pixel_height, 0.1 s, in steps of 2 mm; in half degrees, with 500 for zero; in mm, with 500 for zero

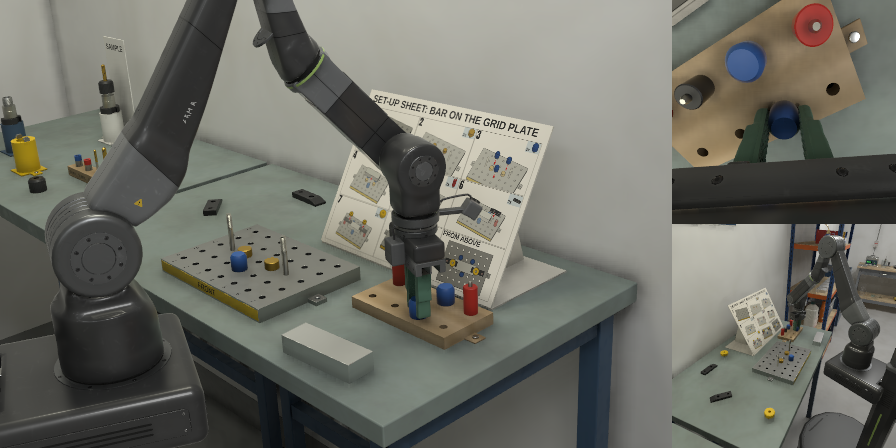R 81 647 1281, 0 100 0, 29 0 -96, 27. Camera 1547, -3 37 93, 100 7 0

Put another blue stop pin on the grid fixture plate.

R417299454500500500473
